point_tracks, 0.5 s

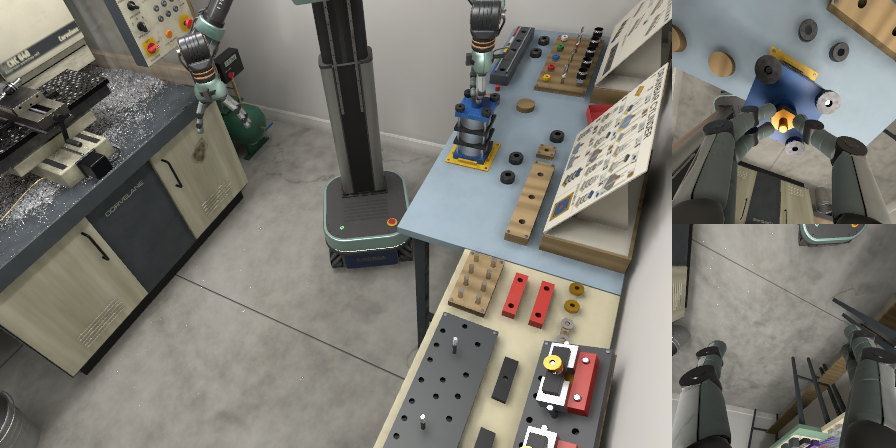R -336 -295 1370, 17 74 65, 98 -12 -12, 126, tips 0 -75 146, 12 74 147, -12 74 147. L 416 -377 1338, 15 66 74, -7 75 -65, 19, tips 0 18 145, 12 -17 147, -12 -18 146. Base. Camera 1866, -15 -66 -74
0: (208.6, 86.9, 1.292)
1: (199.5, 127.9, 1.379)
2: (246.2, 120.6, 1.361)
3: (0.000, -0.075, 0.146)
4: (0.012, 0.074, 0.147)
5: (-0.012, 0.074, 0.147)
10: (480.9, 55.9, 1.249)
11: (478.2, 97.8, 1.325)
12: (476.5, 90.3, 1.351)
13: (0.000, 0.018, 0.145)
14: (0.012, -0.017, 0.147)
15: (-0.012, -0.018, 0.146)
base: (0.000, 0.000, 0.000)

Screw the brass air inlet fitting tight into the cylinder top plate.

0: (208.5, 87.0, 1.292)
1: (199.5, 127.9, 1.379)
2: (246.1, 120.6, 1.362)
10: (480.8, 56.0, 1.249)
11: (477.9, 98.4, 1.324)
12: (476.6, 89.7, 1.352)
13: (0.000, 0.022, 0.146)
14: (0.012, -0.020, 0.147)
15: (-0.012, -0.021, 0.146)
